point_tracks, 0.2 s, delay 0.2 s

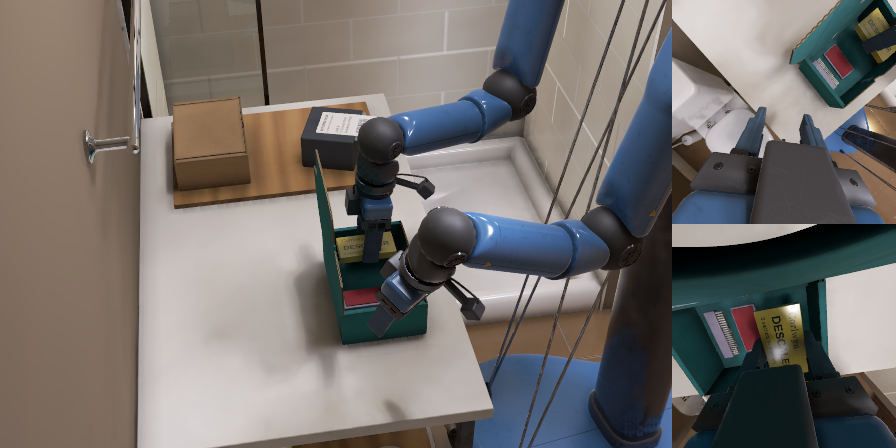R 56 35 1709, -7 77 63, -15 -64 76, 54. L 81 135 1429, -28 53 80, 67 -49 56, 50. Base. Camera 2057, -3 -77 -64
0: (373.3, 189.2, 1.633)
1: (370.3, 256.7, 1.681)
2: (363.1, 229.4, 1.737)
10: (417.9, 274.3, 1.334)
11: (404.4, 301.4, 1.449)
12: (374.5, 326.9, 1.410)
base: (0.000, 0.000, 0.000)

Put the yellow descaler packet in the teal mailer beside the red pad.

0: (367.8, 217.0, 1.669)
1: (365.0, 282.0, 1.717)
2: (358.2, 255.6, 1.772)
10: (417.7, 274.1, 1.334)
11: (404.2, 301.2, 1.449)
12: (374.3, 326.6, 1.410)
